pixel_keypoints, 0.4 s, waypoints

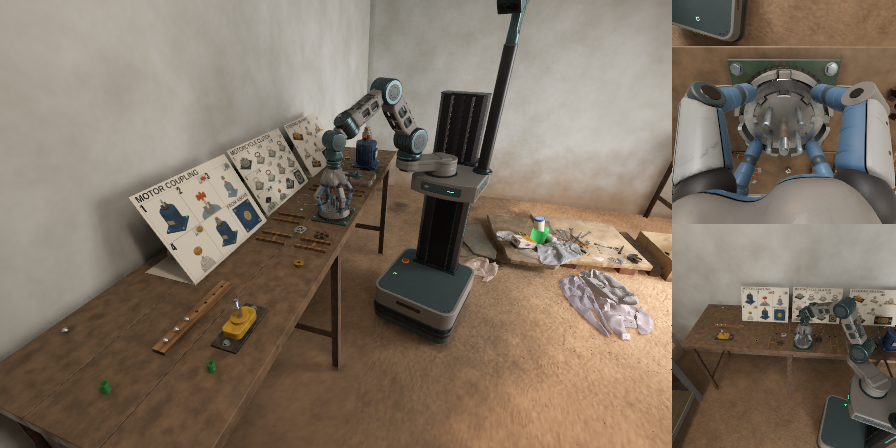R -7 -81 1309, 0 87 49, -90 22 -38, 98, tips 0 -58 157, 57 0 157, 0 59 157, -58 0 157. Base. Camera 617, -1 -87 -49

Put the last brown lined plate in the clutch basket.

R497417488511455491482463487t500495501i507500500m500505500r494500500 B500500500
